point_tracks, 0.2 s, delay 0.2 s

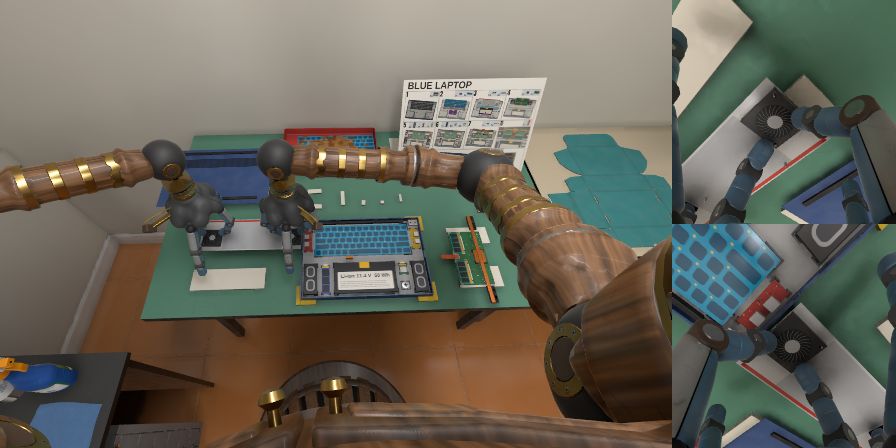R -124 18 876, -1 53 85, -100 2 -3, 34, tips 0 -23 176, 116 0 177, 0 30 179, -116 0 177. L -350 21 872, 0 53 85, -100 2 -2, 34, tips 0 24 176, 119 0 176, 0 -30 179, -115 0 177. Base. Head -10 58. Camera 815, 0 -53 -85
0: (285.8, 204.6, 0.774)
1: (300.5, 229.2, 0.877)
2: (281.3, 229.6, 0.875)
3: (0.000, -0.023, 0.176)
4: (0.116, 0.000, 0.177)
5: (0.000, 0.030, 0.179)
6: (-0.116, 0.000, 0.177)
10: (193.5, 205.6, 0.770)
11: (200.1, 230.7, 0.871)
12: (219.5, 230.3, 0.872)
13: (0.000, 0.024, 0.176)
14: (0.119, 0.000, 0.176)
15: (0.000, -0.030, 0.179)
16: (-0.115, 0.000, 0.177)
base: (0.000, 0.000, 0.000)
head: (-0.175, 1.013)

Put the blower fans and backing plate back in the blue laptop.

0: (327.8, 204.2, 0.774)
1: (335.2, 229.4, 0.876)
2: (321.4, 229.7, 0.875)
3: (0.000, -0.010, 0.168)
5: (0.000, 0.003, 0.163)
6: (-0.116, 0.000, 0.176)
10: (235.2, 205.1, 0.770)
11: (239.1, 230.7, 0.870)
12: (253.2, 230.5, 0.871)
13: (0.000, 0.010, 0.169)
14: (0.118, 0.000, 0.176)
15: (0.000, -0.002, 0.163)
